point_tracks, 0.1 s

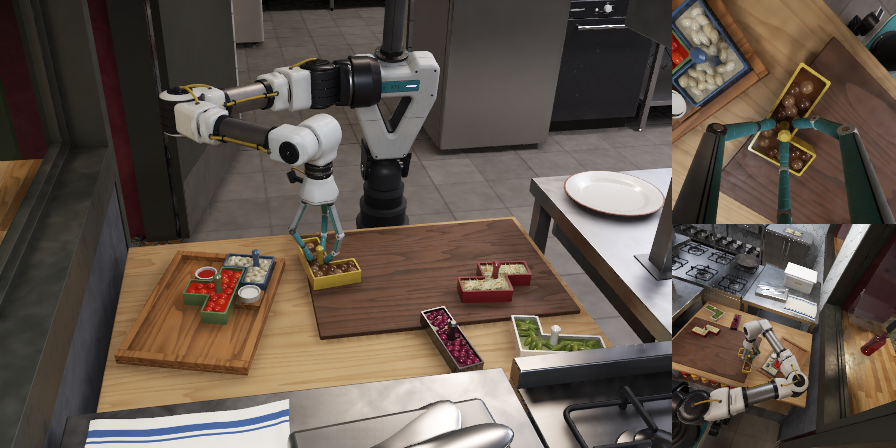R -37 68 1535, 0 86 51, 95 -16 28, 30, tips 0 -21 200, 19 11 200, -19 11 200. Base. Camera 1683, 0 -86 -51
0: (318.2, 207.1, 1.474)
1: (308.2, 255.1, 1.529)
2: (329.3, 251.2, 1.542)
3: (0.000, -0.021, 0.200)
4: (0.019, 0.011, 0.200)
5: (-0.019, 0.011, 0.200)
base: (0.000, 0.000, 0.000)

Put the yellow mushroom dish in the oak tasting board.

0: (318.1, 207.1, 1.474)
1: (310.3, 254.7, 1.530)
2: (327.1, 251.6, 1.541)
3: (0.000, -0.016, 0.200)
4: (0.015, 0.008, 0.200)
5: (-0.014, 0.008, 0.200)
